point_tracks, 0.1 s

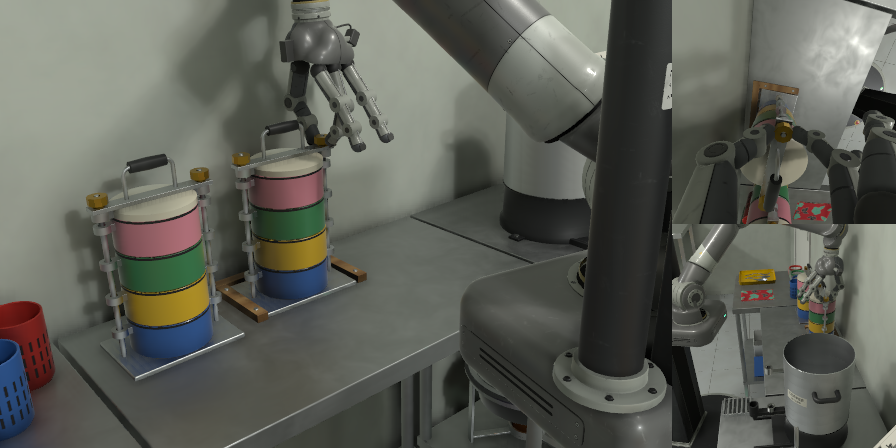R -22 -147 1179, 9 94 33, 71 18 -68, 19, tips 0 -23 176, 30 108 170, 0 19 178, -30 106 170. Camera 559, -4 -93 -38
0: (314.1, 55.3, 1.139)
1: (312.9, 130.1, 1.192)
2: (329.7, 132.3, 1.166)
3: (0.000, -0.023, 0.176)
4: (0.030, 0.108, 0.170)
5: (0.000, 0.019, 0.178)
6: (-0.030, 0.106, 0.170)

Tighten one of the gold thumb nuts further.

0: (314.6, 55.3, 1.140)
1: (316.9, 130.4, 1.188)
2: (325.2, 132.2, 1.170)
3: (0.000, -0.004, 0.168)
4: (0.030, 0.103, 0.173)
5: (0.000, -0.009, 0.165)
6: (-0.030, 0.098, 0.174)
